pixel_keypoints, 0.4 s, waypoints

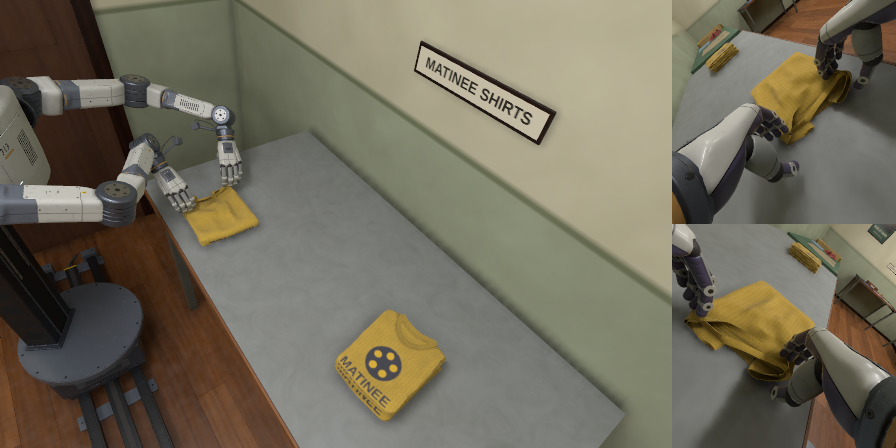R -522 -77 1419, 7 69 72, 72 47 -52, 49, tips 15 15 124, 21 78 125, 4 79 125, -13 79 122, -28 81 110. L -413 -169 1507, -19 75 64, -38 -65 66, 48, tips 15 -15 124, 21 -78 126, 4 -79 125, -13 -80 122, -27 -81 110. Base. Camera 1026, 8 -70 -71

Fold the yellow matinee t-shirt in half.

R338420499344451501353463508t500500500i500500500m500500500r500500500l500500500 L389389500386422502390440498t500500500i500500500m500499500r500500500l500500500 B500500500
